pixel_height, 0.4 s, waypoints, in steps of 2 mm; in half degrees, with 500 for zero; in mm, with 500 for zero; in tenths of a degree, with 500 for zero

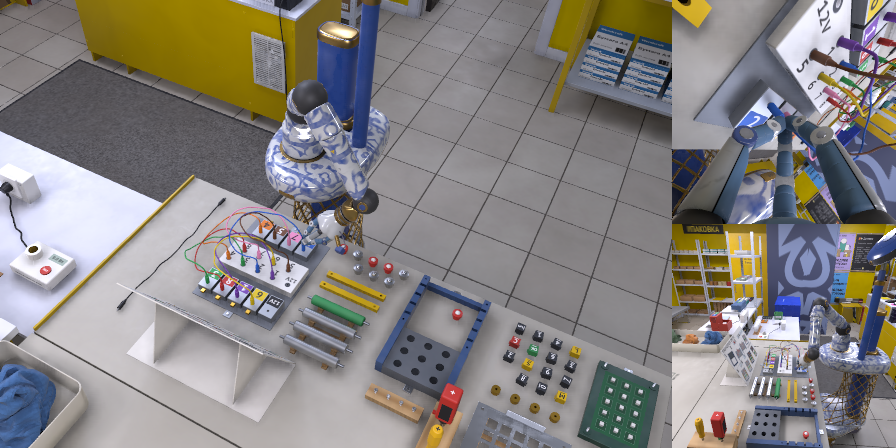R -27 1464 1319, -65 76 7, -75 -65 14, 0, tips 0 -5 148, 6 5 149, -6 5 149. Base. Camera 2382, 3 72 69, 100 -4 0

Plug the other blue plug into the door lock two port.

R306240458500500500512t500515491i480487486m519487487 B500500500
